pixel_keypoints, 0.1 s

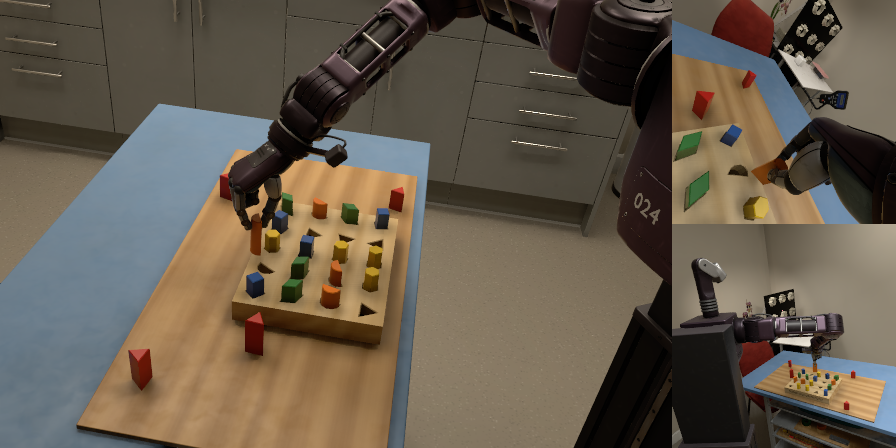R -116 -3 968, -8 81 58, -92 16 -35, 3, tips 15 27 104, 14 48 106, 6 38 53, -9 36 47, -18 35 43. Base. Camera 675, 8 -81 -58

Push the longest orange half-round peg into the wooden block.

R423390491428498492416504490t500512496i502488495r500500500l500500500 B500500500
